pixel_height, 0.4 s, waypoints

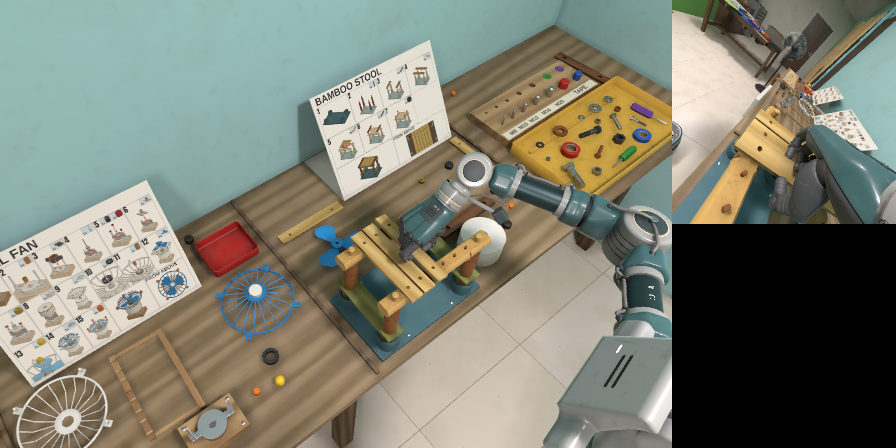R 173 972 656, -16 99 -6, -78 -16 -60, 14, tips 17 26 106, 18 67 107, 6 43 71, -9 40 63, -20 38 55. Base. Camera 1181, 0 80 61, 100 0 0

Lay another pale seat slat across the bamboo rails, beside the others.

R414255207500500500486t500503498i501495498m500500500r500500500l500500500 B500500500
